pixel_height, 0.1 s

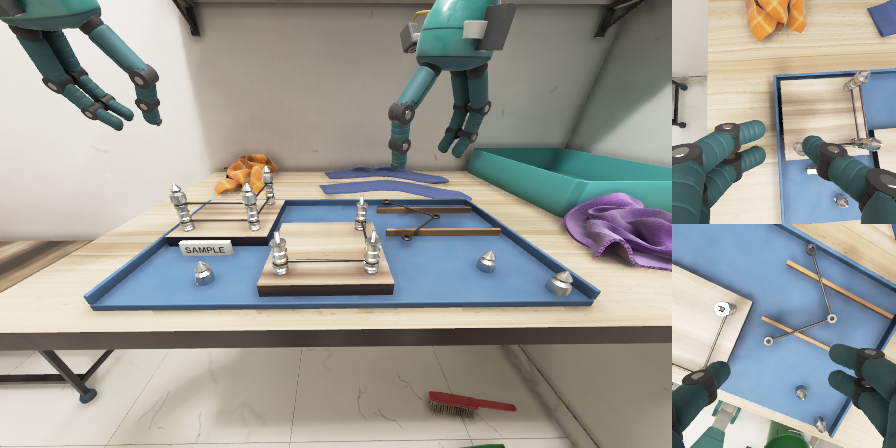R 123 50 306, -1 99 14, 87 -7 49, 78, tips 0 -52 146, 12 43 144, -12 43 144. L -263 7 324, 4 89 45, 99 0 -10, 29, tips 0 23 145, 12 -23 147, -12 -22 146. Base. Head -1 28. Camera 202, 0 46 89, 100 0 0

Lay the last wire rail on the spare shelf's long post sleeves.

R434149149498506500482t500508498i500487486m500487486 Lt500500500i500500500m500500501 B500500500 E500499
